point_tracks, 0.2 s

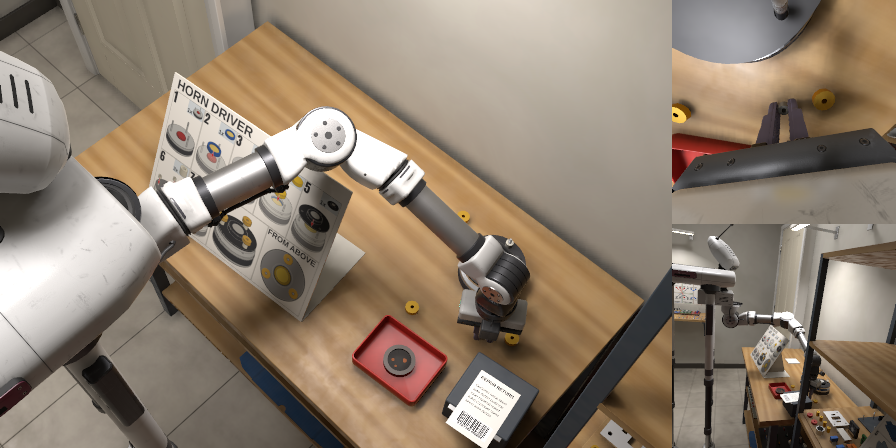R 271 201 1491, 2 51 86, 98 18 -12, 13. Base. Camera 2195, -1 -52 -85
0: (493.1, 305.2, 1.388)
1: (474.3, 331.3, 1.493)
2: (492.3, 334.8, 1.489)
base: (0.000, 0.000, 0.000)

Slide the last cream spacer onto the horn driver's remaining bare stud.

0: (495.1, 299.6, 1.373)
1: (477.0, 326.8, 1.477)
2: (493.1, 329.5, 1.474)
